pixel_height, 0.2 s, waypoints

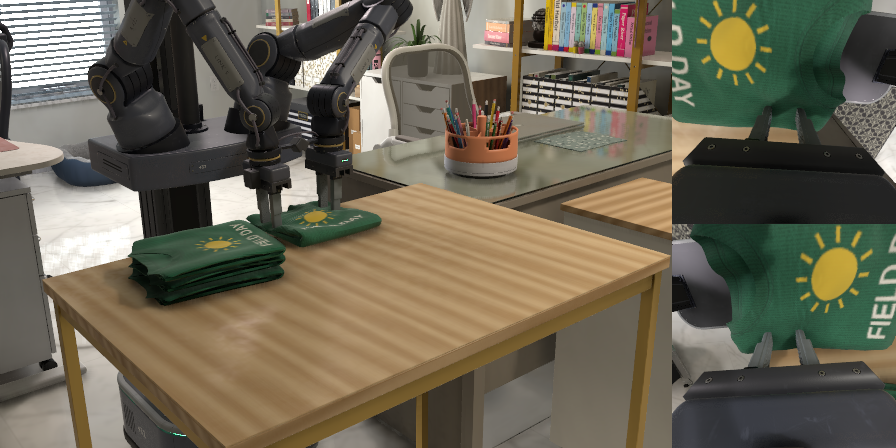R -150 510 1547, 3 100 2, 60 -1 -80, 34. L -31 510 1639, -2 100 -2, -61 1 79, 34. Base. Camera 531, -1 32 95, 100 3 0

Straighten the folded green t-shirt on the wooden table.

R269218021500499500501 L328203022501501501501 B500500500
